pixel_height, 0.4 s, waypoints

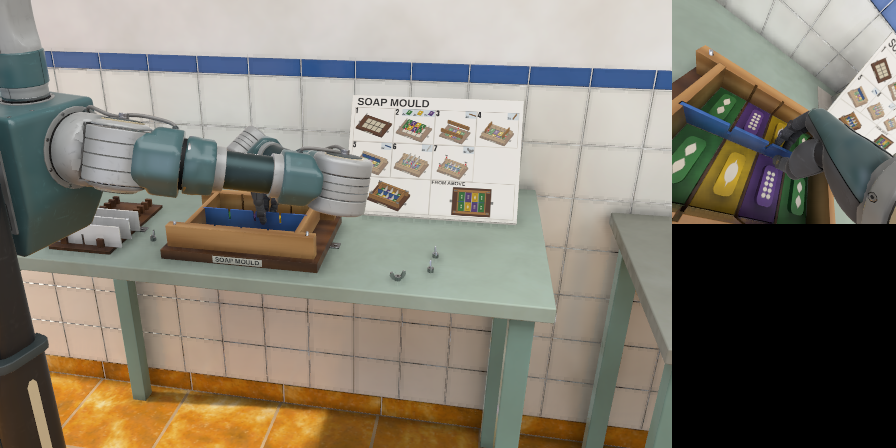R -164 606 1376, -4 100 2, 32 -1 95, 13, tips 15 33 125, 24 61 126, 7 60 125, -10 41 62, -21 40 55. Base. Camera 669, 0 42 91, 100 1 0

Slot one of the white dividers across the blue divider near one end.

R261202095500500500508t500496500i500504499m499504500r500500503l500500503 B500500500
